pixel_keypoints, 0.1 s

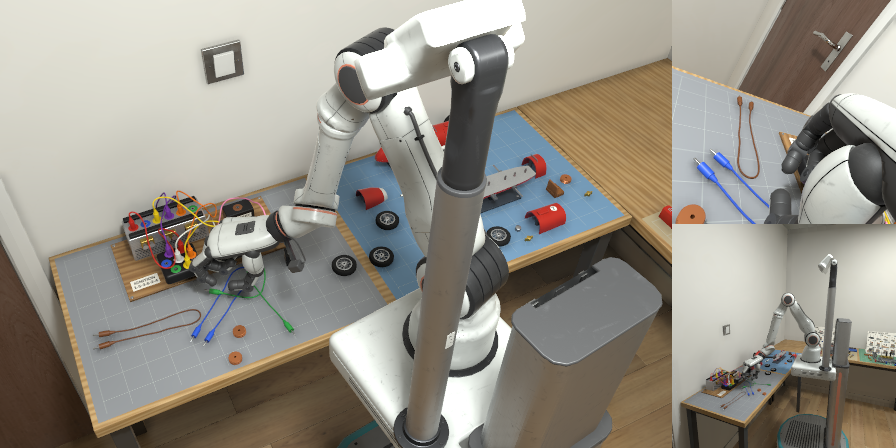R -243 132 1530, -29 70 65, -96 -24 -17, 9, tips 24 45 155, 25 89 157, 9 62 105, -14 57 94, -30 55 85. Base. Camera 1269, -1 -69 -73

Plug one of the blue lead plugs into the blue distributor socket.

R382545502380613492370609496t500500500i500500500m500500500r500500500l500500500 B500500500
